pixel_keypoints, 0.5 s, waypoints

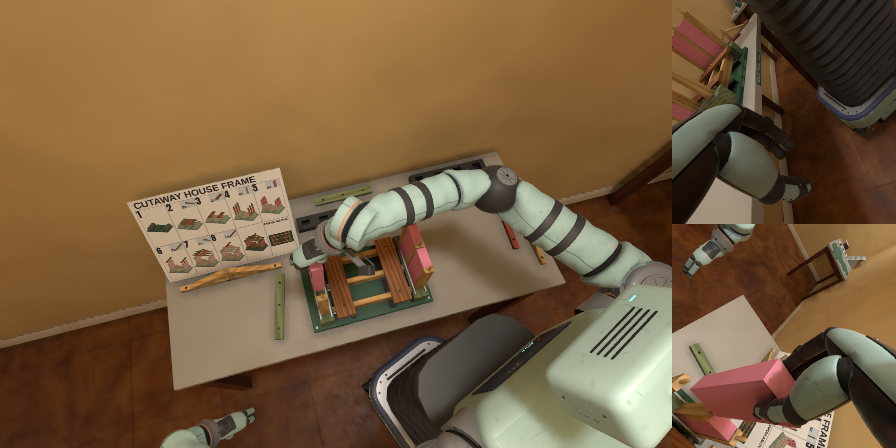R -51 79 809, 3 23 97, -96 29 -3, 20, tips 14 16 106, 16 49 104, 5 49 104. L -239 511 992, 2 42 91, -83 51 -22, 31, tips 13 -17 105, 18 -61 106, 4 -61 105. Base. Camera 1175, -2 -42 -91

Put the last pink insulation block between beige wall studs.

R472578676484582652473588653t500512498i500493497m500496498 L394799500397805499416785501t500500500i501500500m500499500 B500500500
